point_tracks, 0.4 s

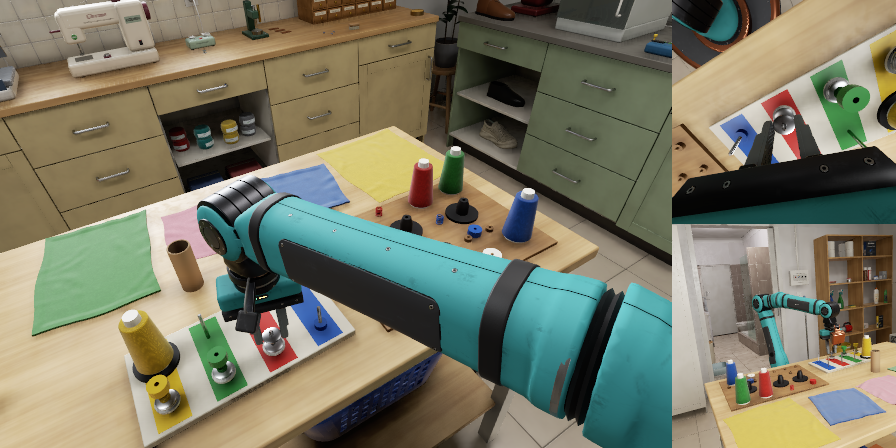R -101 167 626, 5 78 63, -96 21 -18, 29. Camera 579, -6 -78 -63
0: (256.2, 276.9, 0.551)
1: (285.2, 326.6, 0.631)
2: (254.1, 334.9, 0.622)

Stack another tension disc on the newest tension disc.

0: (257.6, 282.6, 0.558)
1: (283.6, 331.7, 0.637)
2: (258.0, 338.6, 0.629)
